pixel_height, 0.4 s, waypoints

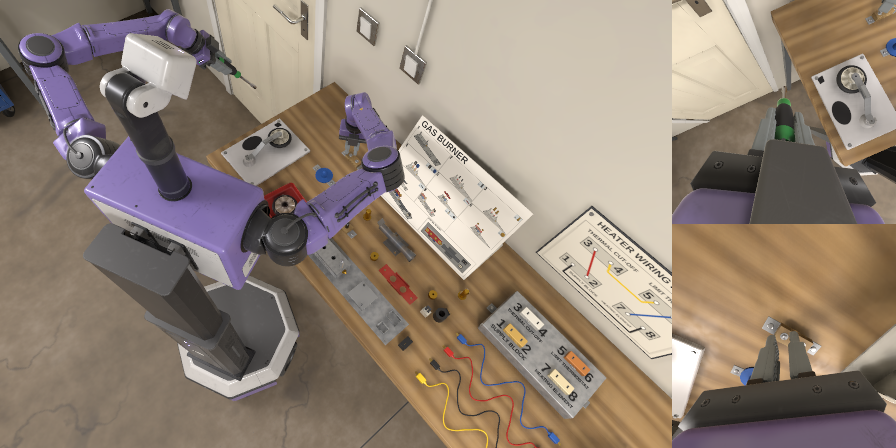R 132 1204 893, -1 100 0, 99 0 -15, 18. L -285 1039 1079, 54 82 20, 12 16 -98, 25. Base. Camera 1250, 6 89 45, 100 -7 0

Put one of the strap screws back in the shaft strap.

R350152028501498499500 L225065212500500500484 B500500500
